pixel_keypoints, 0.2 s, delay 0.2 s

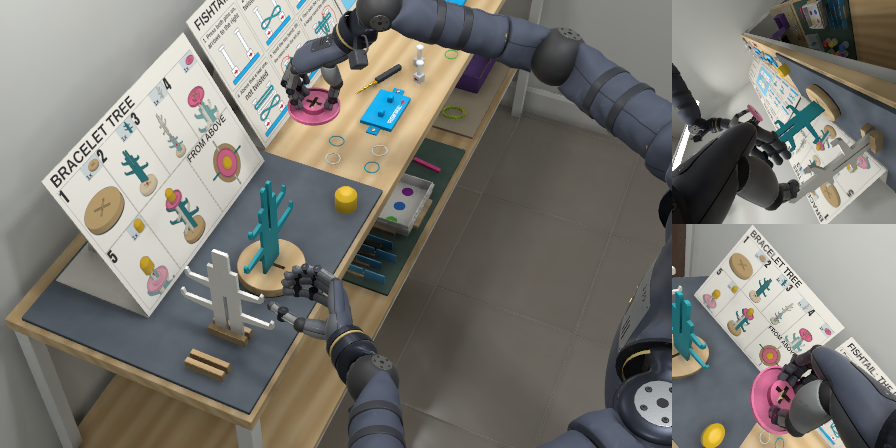R -38 -210 1640, 0 67 74, -99 -11 10, 34, tips 14 23 124, 21 71 126, 3 73 125, -12 66 122, -28 67 109. L -79 113 1453, -90 -28 33, -43 58 -69, 28, tips 15 -25 125, 21 -68 126, 4 -68 125, -12 -69 121, -27 -71 109. Camera 1311, 0 -67 -74

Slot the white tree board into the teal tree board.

R476209484489297486466293485t502525493i499484496m501491497r500501500l500500500 L497664513421632511440603514t500500500l499500500
